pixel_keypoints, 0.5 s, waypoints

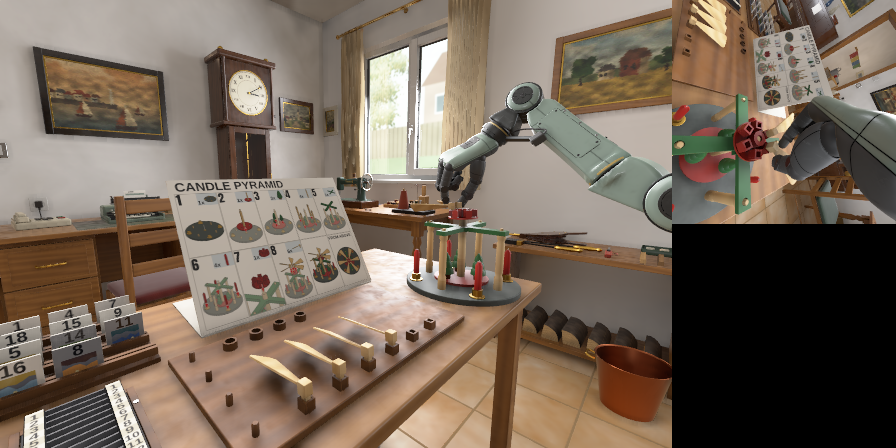R 298 -59 785, -2 88 47, -100 0 -4, 5, tips 20 38 149, 21 74 150, 8 52 89, -13 48 79. Camera 273, -1 -99 -16

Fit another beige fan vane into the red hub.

R627393500621464501610464497t500500500i500501500m500500500r500500500
